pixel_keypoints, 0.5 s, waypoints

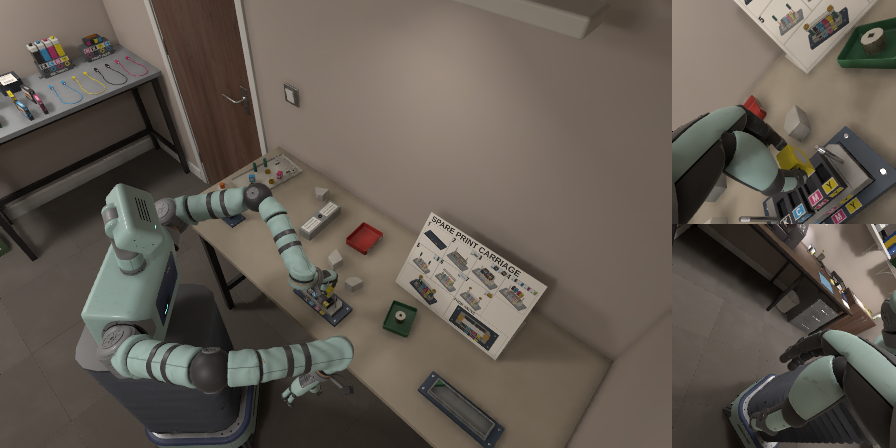R -82 455 1119, 1 66 75, -95 25 -20, 63, tips 13 2 105, 18 77 106, 3 77 105. L -22 219 1423, 1 66 75, -69 55 -48, 12, tips 13 -21 104, 13 -53 106, 5 -37 53. Base. Camera 1314, -1 -67 -74

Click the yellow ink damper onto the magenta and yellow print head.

R465730500484748501451766499t500499500i500500500m500500500 L492573515491606516495600512t501487496i501512496m500500501 B500500500
